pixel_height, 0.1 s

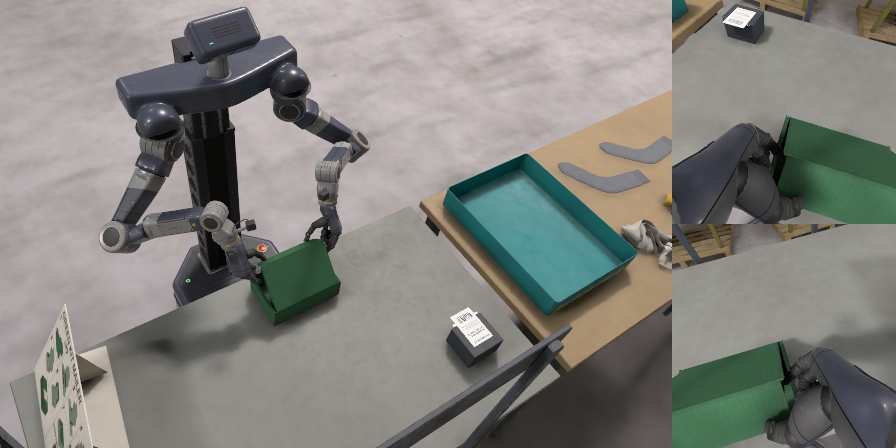R -94 1384 935, 57 75 34, 2 40 -92, 32, tips 15 14 124, 14 78 125, 6 44 71, -10 41 63, -21 40 57. L 67 1384 1037, -54 75 -37, -83 -40 39, 32, tips 15 -14 124, 15 -78 125, 6 -44 71, -10 -41 63, -21 -39 57. Base. Camera 1528, 7 77 63, 100 -9 0

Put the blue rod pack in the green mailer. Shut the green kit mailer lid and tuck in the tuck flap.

R261269143500500500498t500501500i500499500m500500501r500500501l500499501 L315244143500500500497t500499500i501503500m500500501r500500501l501500500
